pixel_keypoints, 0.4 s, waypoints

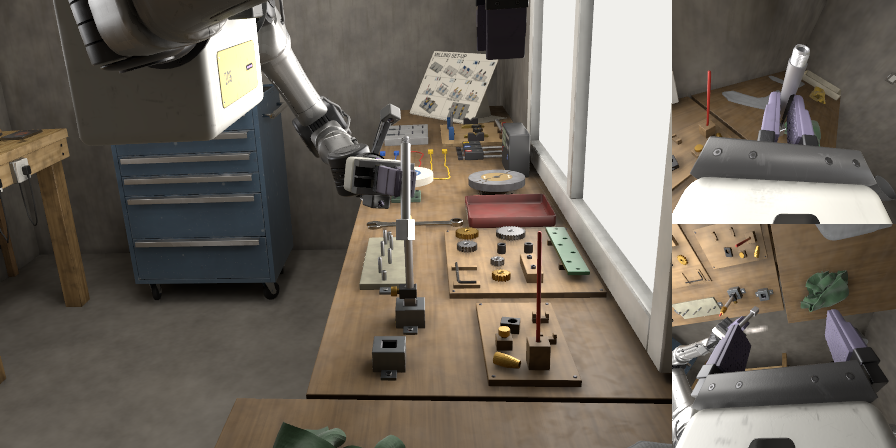R 181 -201 746, 7 94 33, -10 33 -94, 94. L 96 -60 981, 39 18 -90, -92 -2 -40, 13. Camera 555, -7 -94 -33

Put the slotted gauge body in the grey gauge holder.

R662100500 L488514487539553518551546523
